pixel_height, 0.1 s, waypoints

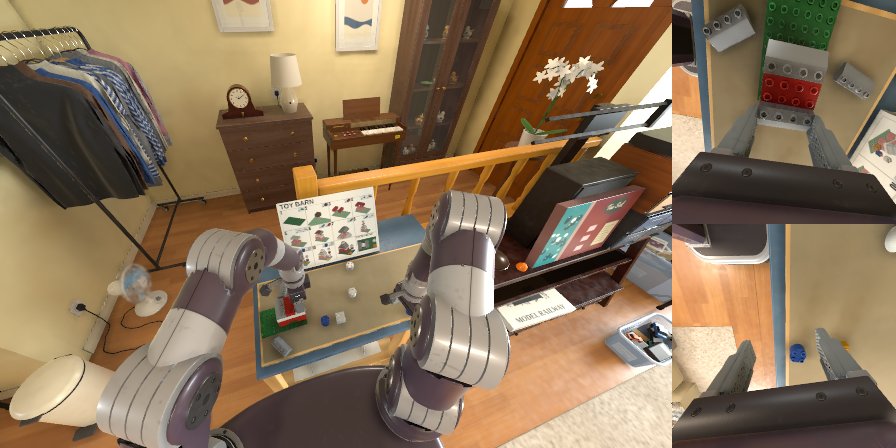R 222 717 335, 0 100 1, -45 -1 89, 76. L -128 714 375, 0 100 -1, -32 1 95, 62. Base. Camera 821, 0 69 72, 100 0 0

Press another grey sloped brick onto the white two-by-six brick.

R403311104 L298301093500498501490 B500500500
